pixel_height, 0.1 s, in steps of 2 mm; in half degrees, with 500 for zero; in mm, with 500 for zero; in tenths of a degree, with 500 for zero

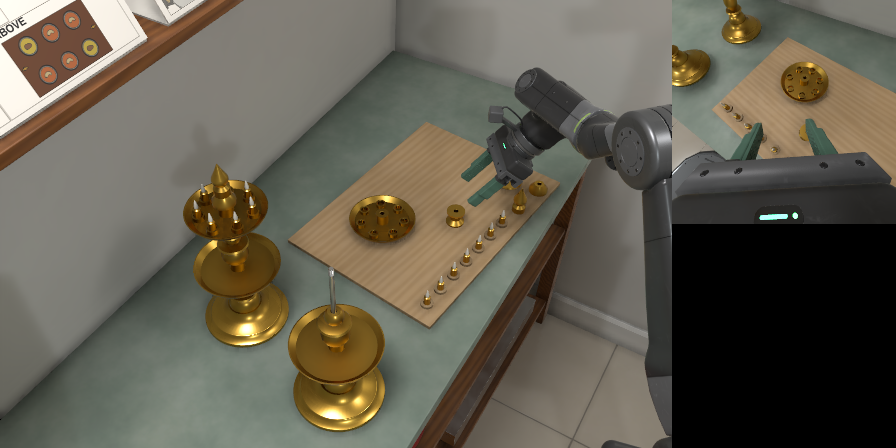R 224 959 1025, -65 76 -4, -5 1 100, 61. Base. Camera 1912, -3 72 70, 100 4 0

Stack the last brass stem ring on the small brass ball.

R483176470501510500500 B500500500
